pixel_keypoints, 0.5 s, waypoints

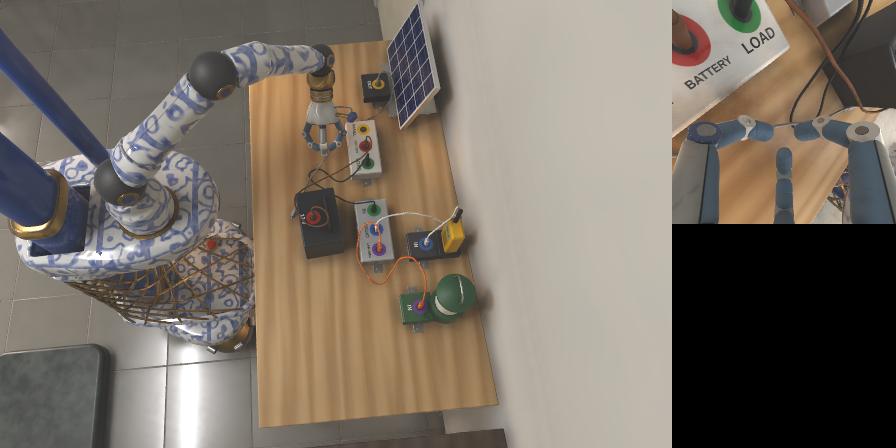R -32 -199 1368, 3 84 55, -87 30 -40, 25, tips 0 -21 132, 18 10 133, -17 10 133. Base. Camera 2034, -2 -38 -93

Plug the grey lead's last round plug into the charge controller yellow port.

R483347517492405515481410518t500500500i500500500m500500499 B500500500
